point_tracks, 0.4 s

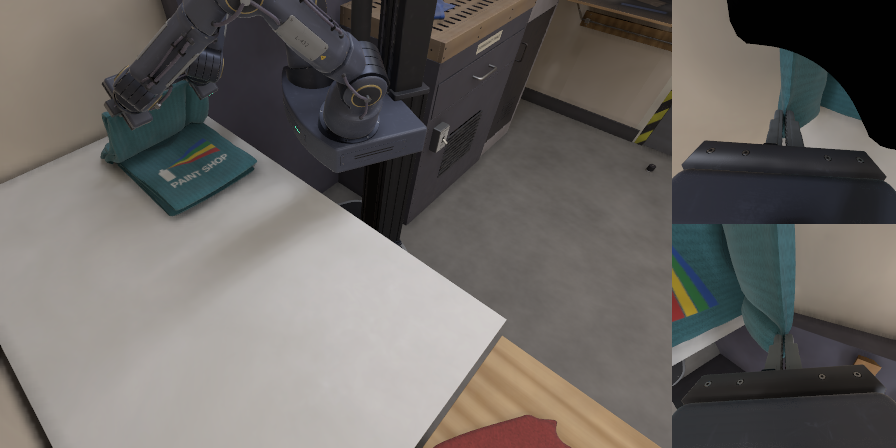R -385 -382 1039, -44 -16 88, -46 -80 -38, 3. L -520 -276 945, -59 -4 80, 41 84 35, 4. Base. Camera 756, 0 -66 -75
0: (196.6, 71.2, 0.933)
1: (193.3, 83.7, 1.044)
2: (188.1, 75.5, 1.035)
10: (128.9, 98.6, 0.849)
11: (123.5, 113.8, 0.949)
12: (117.5, 104.5, 0.941)
base: (0.000, 0.000, 0.000)

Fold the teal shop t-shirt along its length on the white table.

0: (204.1, 76.7, 0.931)
1: (198.5, 88.7, 1.039)
2: (194.1, 81.6, 1.032)
10: (135.5, 105.9, 0.845)
11: (128.3, 119.5, 0.944)
12: (123.3, 111.8, 0.937)
